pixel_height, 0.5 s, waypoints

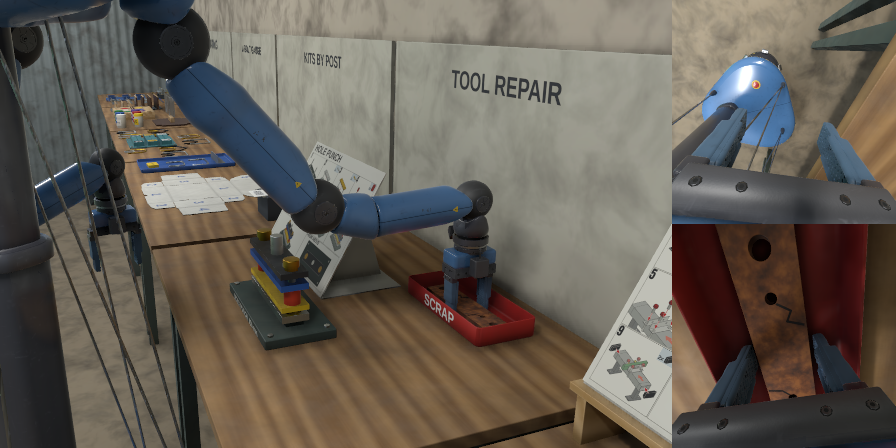R 264 551 1221, 0 100 0, 93 0 37, 64. L -500 518 1398, 0 100 0, 85 0 52, 80. Base. Camera 569, 0 29 96, 100 0 0

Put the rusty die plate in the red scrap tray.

R467277078500500500516 L117260051 B500500500
